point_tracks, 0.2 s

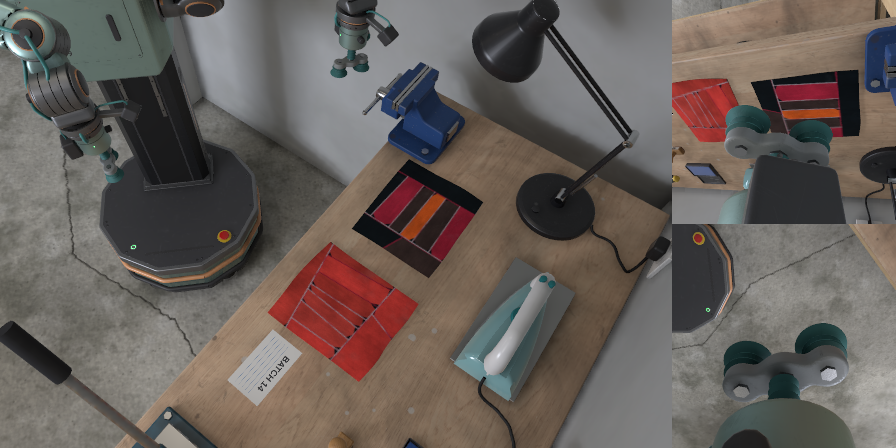R -407 -105 1009, 9 53 84, 41 75 -52, 40. L 27 -298 1073, -6 61 79, 90 -31 31, 40. Camera 1047, 1 -50 -86
0: (79.8, 120.1, 0.908)
1: (108.2, 153.9, 1.025)
2: (114.8, 177.0, 0.994)
10: (354.3, 12.3, 0.978)
11: (362.7, 65.5, 1.082)
12: (335.0, 72.5, 1.064)

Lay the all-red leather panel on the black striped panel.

0: (79.8, 120.2, 0.908)
1: (108.1, 154.0, 1.025)
2: (114.8, 177.1, 0.994)
10: (351.4, 22.9, 0.981)
11: (361.8, 76.3, 1.082)
12: (332.6, 81.5, 1.068)
